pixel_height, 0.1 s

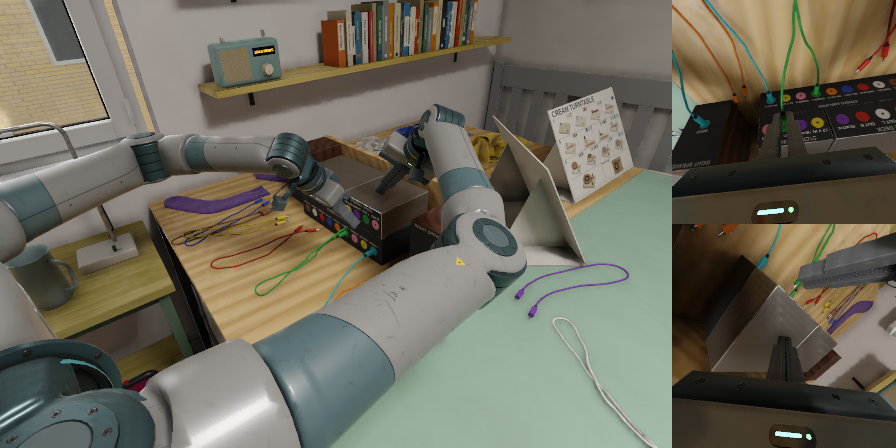R 90 417 834, -39 75 53, -81 -56 19, 0. L 7 465 758, 45 82 35, -60 0 80, 10. Base. Camera 595, -3 53 85, 100 7 0

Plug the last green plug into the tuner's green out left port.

R380194157497500499507 L351220128500500500490 B500500500
